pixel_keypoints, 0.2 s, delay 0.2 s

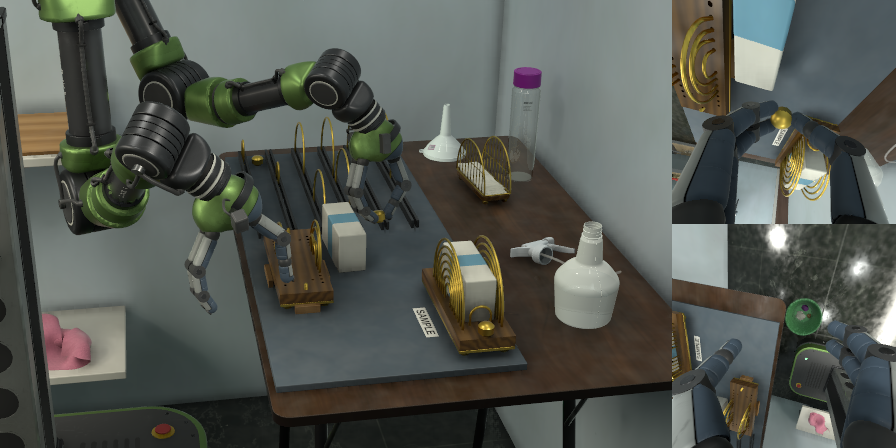R -118 82 1471, 20 92 34, -90 31 -32, 95, tips 0 -57 145, 12 55 146, -12 55 147. L 71 -20 1842, 5 98 19, 92 -12 37, 13, tips 0 15 144, 12 -15 146, -12 -15 146. Base. Camera 888, 1 -90 -43

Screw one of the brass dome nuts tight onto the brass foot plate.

R389465500448571500372611501t500500500i500501500m500500500 L453334507482433500475437498t500492497i500506498m500507497 B500500500
